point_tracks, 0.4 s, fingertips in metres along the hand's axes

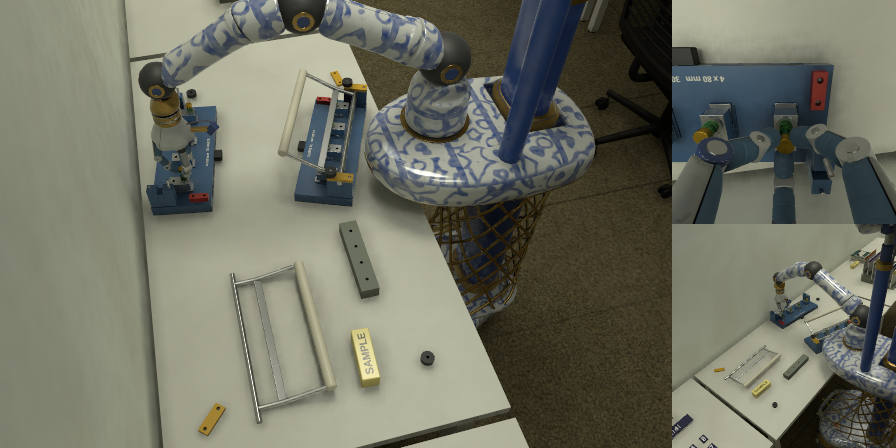R -358 -131 1455, 0 62 79, -43 71 -56, 10, tips 0 -12 146, 12 7 146, -11 6 146. Base. Camera 1158, 0 -62 -78
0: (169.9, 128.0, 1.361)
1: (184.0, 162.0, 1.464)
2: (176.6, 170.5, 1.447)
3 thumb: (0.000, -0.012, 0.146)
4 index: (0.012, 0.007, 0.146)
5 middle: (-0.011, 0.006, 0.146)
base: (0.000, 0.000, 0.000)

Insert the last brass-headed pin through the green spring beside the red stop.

0: (170.1, 129.0, 1.363)
1: (183.0, 164.4, 1.463)
2: (178.1, 170.0, 1.452)
3 thumb: (0.000, -0.002, 0.141)
4 index: (-0.001, -0.001, 0.139)
5 middle: (0.001, -0.001, 0.139)
